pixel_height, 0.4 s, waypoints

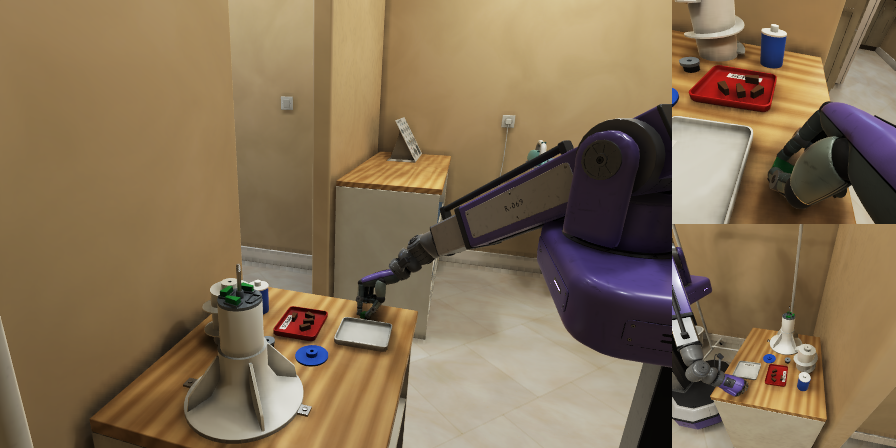R 91 570 1004, -23 88 -42, -88 0 48, 0, tips 16 39 121, 16 63 122, 6 34 82, -8 30 74, -17 31 65. Camera 584, 1 30 95, 100 -2 0

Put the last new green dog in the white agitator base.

R364310018t499503499i500496499m500499495r500499495l500500497
